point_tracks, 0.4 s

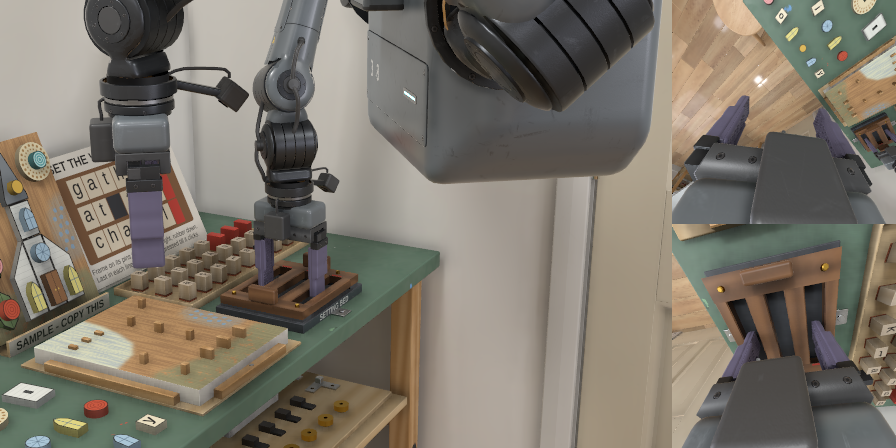R -66 84 1548, 1 95 31, -88 -14 45, 76. L -180 12 1008, 0 95 31, -19 -30 94, 94. Base. Camera 587, 0 -95 -31
0: (288.6, 202.2, 1.511)
1: (318.9, 286.0, 1.526)
2: (262.4, 275.3, 1.570)
10: (139.0, 111.6, 0.971)
11: (145.1, 217.7, 1.061)
12: (147.5, 254.9, 0.955)
base: (0.000, 0.000, 0.000)

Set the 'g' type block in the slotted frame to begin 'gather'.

0: (287.3, 180.6, 1.510)
1: (306.0, 262.3, 1.535)
2: (272.1, 257.0, 1.557)
10: (139.0, 111.5, 0.971)
11: (145.0, 217.6, 1.061)
12: (147.5, 254.8, 0.955)
